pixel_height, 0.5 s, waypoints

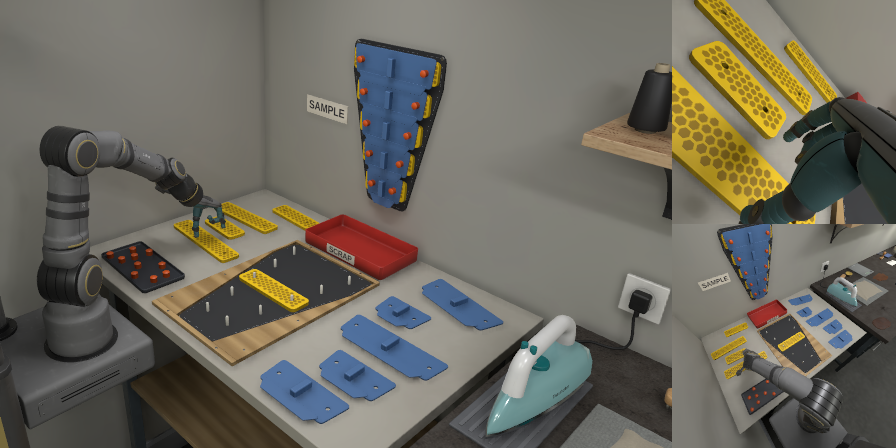R -306 757 1473, 3 100 -1, 74 -1 67, 47, tips 12 -2 104, 12 79 105, 5 37 62. Base. Camera 809, 2 44 90, 100 -4 0

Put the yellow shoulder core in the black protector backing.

R204231031503501502501t500500500i500499500m500500500 B500500500
